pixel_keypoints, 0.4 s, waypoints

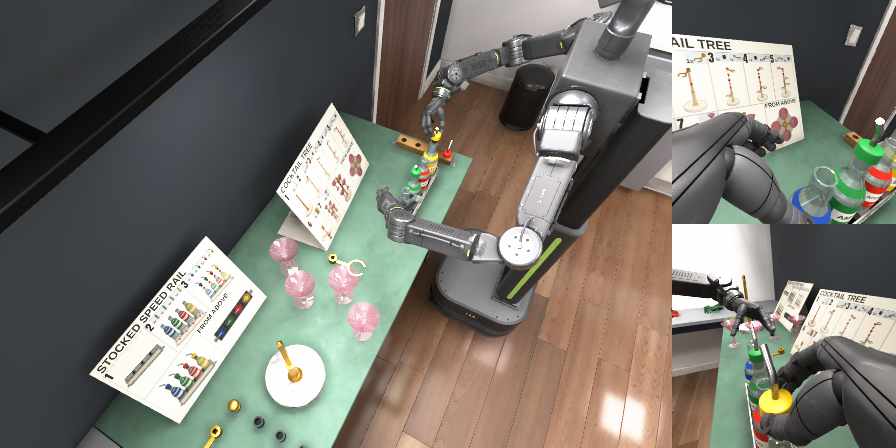R 336 -305 1343, 20 96 19, -91 26 -32, 23, tips 13 20 104, 20 54 105, 5 57 106, -8 36 47, -18 35 43. L 194 -83 1244, 52 -16 84, 76 53 -37, 81, tips 13 11 103, 17 -89 104, 3 -90 105, -10 -90 102, -24 -88 86. Base. Camera 1205, -3 -54 -84

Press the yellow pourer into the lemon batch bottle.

R591313508600365505594368509t501515496i499495498m500491497r500500500l501499501 L545465500t500500500i500500500m500500500r500500500l500500500 B500500500
